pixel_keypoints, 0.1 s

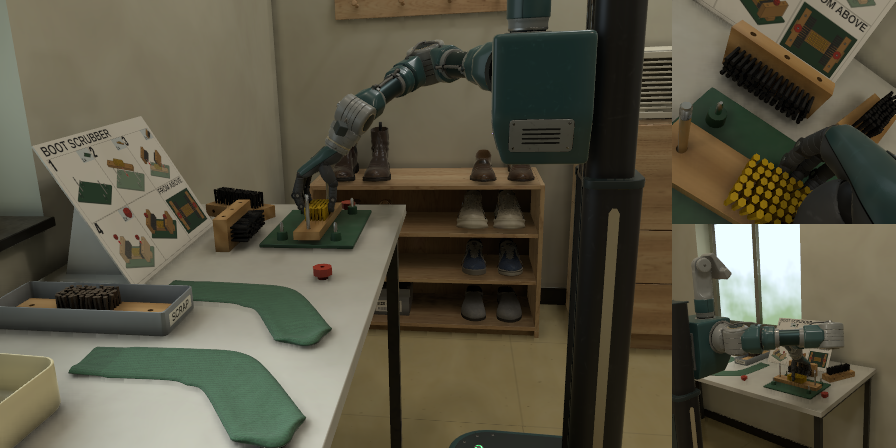R -41 -37 1452, 11 98 14, -98 8 18, 40, tips 15 18 124, 22 73 126, 4 74 125, -13 73 122, -27 71 109. Base. Camera 1176, -5 -96 -27

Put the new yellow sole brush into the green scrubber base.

R475397501491475502471478500t500499500i500501500m500501500r500501500l500501500
